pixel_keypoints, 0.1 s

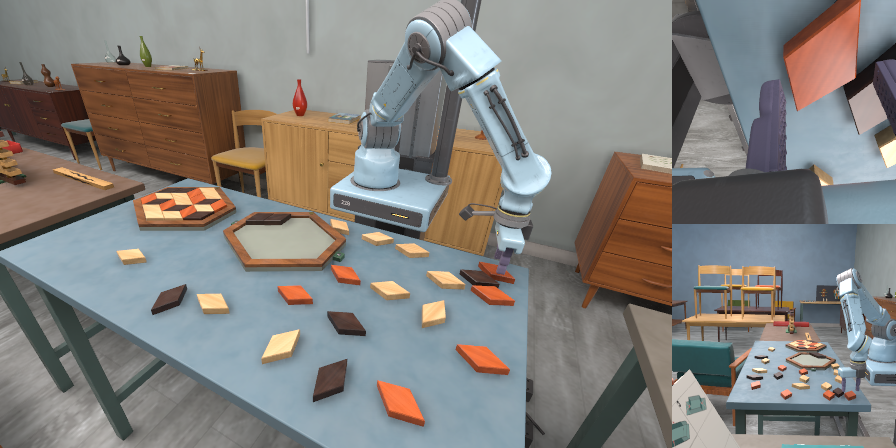R 379 72 763, -2 87 49, -32 46 -83, 50. Base. Camera 469, 2 -87 -49

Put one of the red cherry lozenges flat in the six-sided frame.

R675482506659538505662562506
